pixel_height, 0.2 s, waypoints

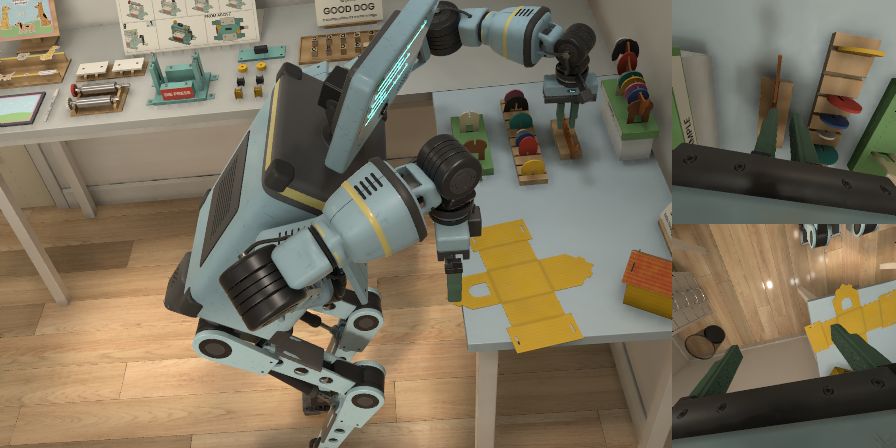R 70 941 815, 0 100 0, 2 0 100, 110. L 393 1178 1426, 0 100 -1, -100 0 8, 16. Base. Camera 1268, -9 71 70, 99 12 0

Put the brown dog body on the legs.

R450264327 L570126078501491499500 B500500500
